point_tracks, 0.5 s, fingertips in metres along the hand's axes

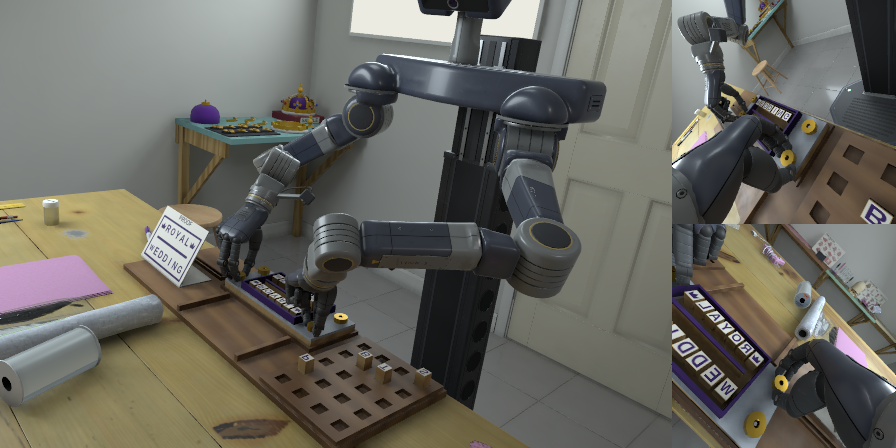R -196 99 1158, -13 96 26, -56 15 -82, 19, tips 15 30 124, 24 64 125, 6 64 125, -10 41 57, -21 41 52. L -37 174 985, -12 92 37, 24 39 -89, 18, tips 16 -31 124, 24 -66 125, 5 -64 125, -10 -41 57, -22 -41 51. Base. Camera 530, 10 -94 -32
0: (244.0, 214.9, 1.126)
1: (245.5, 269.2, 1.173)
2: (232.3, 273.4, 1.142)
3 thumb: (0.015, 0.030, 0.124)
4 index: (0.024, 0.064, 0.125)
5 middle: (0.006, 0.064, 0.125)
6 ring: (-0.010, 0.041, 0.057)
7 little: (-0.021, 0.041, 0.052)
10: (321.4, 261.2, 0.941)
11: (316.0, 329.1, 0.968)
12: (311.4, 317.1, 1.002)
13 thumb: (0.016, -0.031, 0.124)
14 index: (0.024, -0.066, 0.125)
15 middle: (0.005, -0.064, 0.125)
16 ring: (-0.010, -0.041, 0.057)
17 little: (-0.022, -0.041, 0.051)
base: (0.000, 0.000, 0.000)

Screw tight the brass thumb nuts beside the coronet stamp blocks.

0: (246.3, 215.5, 1.123)
1: (249.9, 270.8, 1.169)
2: (229.0, 271.8, 1.146)
3 thumb: (0.014, 0.028, 0.124)
4 index: (0.024, 0.066, 0.125)
5 middle: (0.006, 0.067, 0.125)
7 little: (-0.021, 0.040, 0.052)
10: (319.5, 260.9, 0.940)
11: (311.1, 329.5, 0.965)
12: (317.2, 316.6, 1.005)
13 thumb: (0.016, -0.030, 0.124)
14 index: (0.024, -0.069, 0.125)
15 middle: (0.006, -0.066, 0.125)
16 ring: (-0.009, -0.041, 0.057)
17 little: (-0.021, -0.041, 0.052)
